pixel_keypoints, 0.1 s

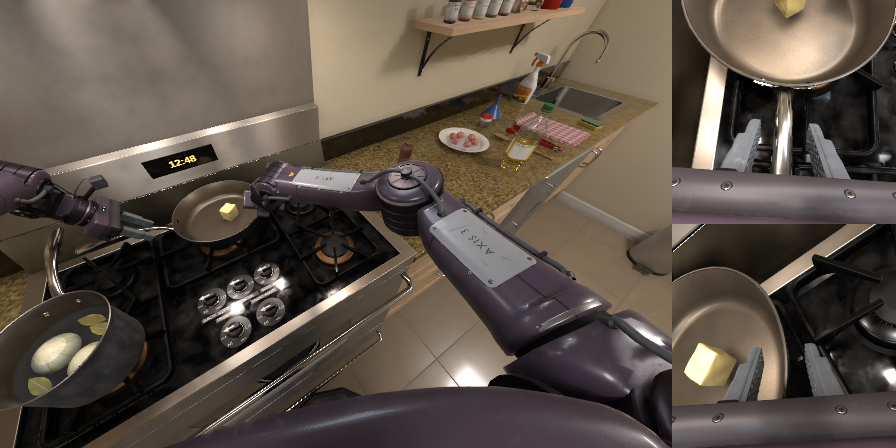R -245 -61 753, -39 4 92, 92 6 38, 40. L -525 17 645, 46 33 82, 53 64 -56, 46. Base. Head -10 49. Camera 1544, 0 -66 -75

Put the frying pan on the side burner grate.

R428464500422469510428471490 L256484499313512517312503482 B500500500 E499500
